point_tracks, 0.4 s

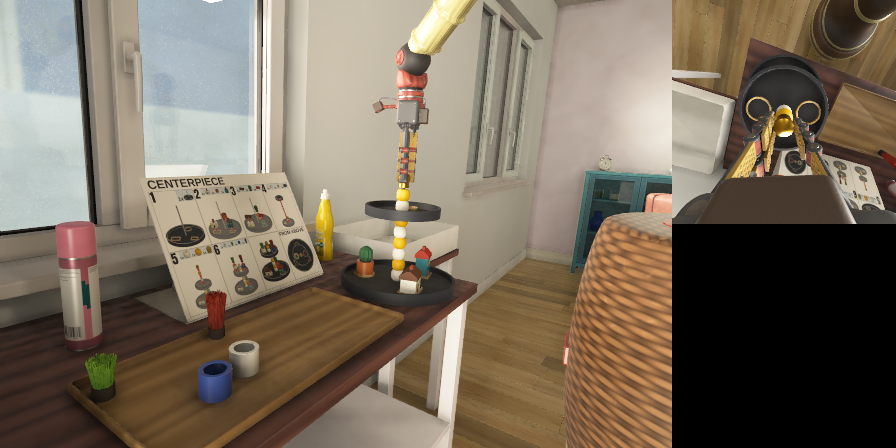R 175 -126 1040, -4 98 19, -27 17 -95, 30. Base. Camera 361, 4 -98 -19
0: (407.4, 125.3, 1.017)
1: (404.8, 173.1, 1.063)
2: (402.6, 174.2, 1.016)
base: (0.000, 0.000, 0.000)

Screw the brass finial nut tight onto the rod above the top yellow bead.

0: (407.3, 125.9, 1.017)
1: (411.9, 174.1, 1.060)
2: (395.2, 174.4, 1.019)
